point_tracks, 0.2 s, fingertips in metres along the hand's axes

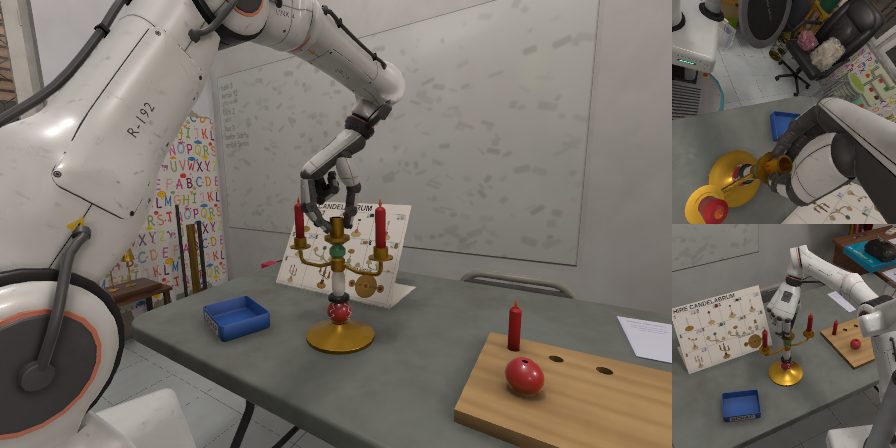R -1 -4 731, 16 96 22, -99 16 1, 22, tips 21 42 177, 33 86 178, 9 84 178, -15 61 79, -32 59 72. Base. Camera 378, -3 -99 -16
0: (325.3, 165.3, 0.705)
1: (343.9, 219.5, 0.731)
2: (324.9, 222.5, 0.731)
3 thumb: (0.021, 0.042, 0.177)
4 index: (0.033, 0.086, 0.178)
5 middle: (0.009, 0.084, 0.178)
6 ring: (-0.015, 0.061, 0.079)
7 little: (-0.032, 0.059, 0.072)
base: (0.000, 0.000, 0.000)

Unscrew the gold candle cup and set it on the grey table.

0: (324.8, 165.4, 0.706)
1: (344.3, 219.4, 0.729)
2: (324.8, 222.7, 0.731)
3 thumb: (0.021, 0.041, 0.177)
4 index: (0.034, 0.087, 0.178)
5 middle: (0.009, 0.085, 0.178)
6 ring: (-0.014, 0.061, 0.080)
7 little: (-0.031, 0.059, 0.072)
